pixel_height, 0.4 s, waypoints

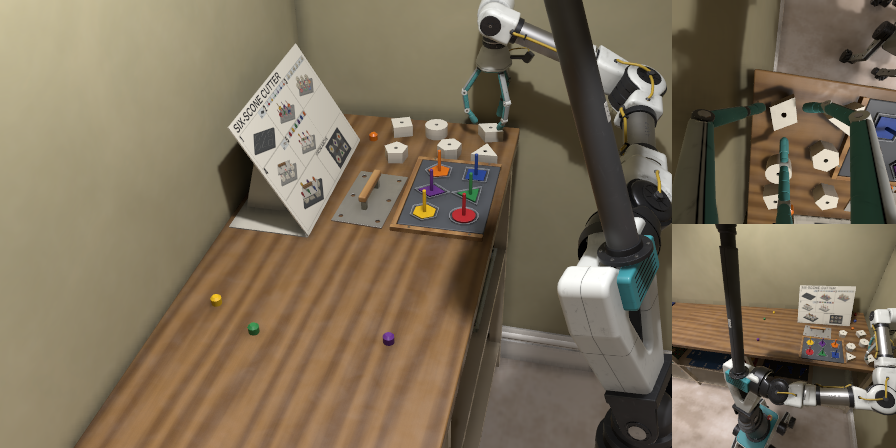R 317 1020 1796, 0 100 0, -63 0 -78, 65, tips 0 -39 199, 33 20 199, -34 20 200. Base. Camera 1074, -4 59 81, 100 7 0

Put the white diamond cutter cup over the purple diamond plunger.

R490128025500500500501t500499500i500500500m500500500 B500500500
